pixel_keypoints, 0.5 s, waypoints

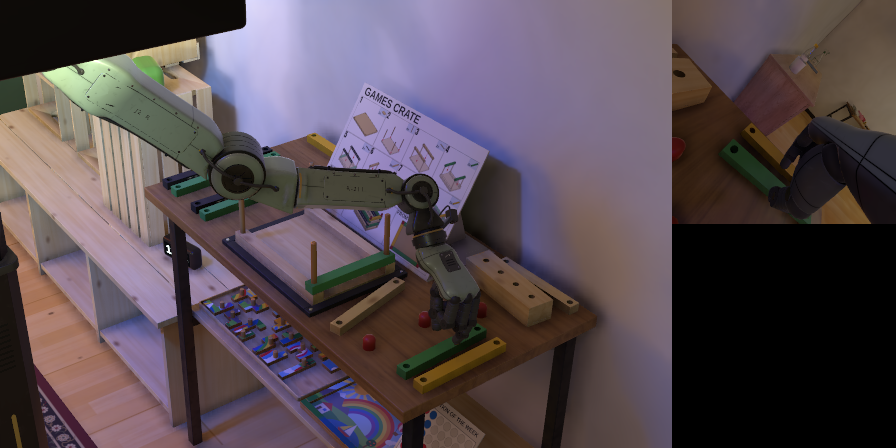R 210 198 2043, -14 90 42, 63 41 -67, 18, tips 20 30 148, 20 82 150, 8 53 89, -13 48 79. Base. Camera 1289, 0 -85 -52

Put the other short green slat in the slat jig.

R620596510601670509615684510t500500500i500500500m500500500r500500500 B500500500
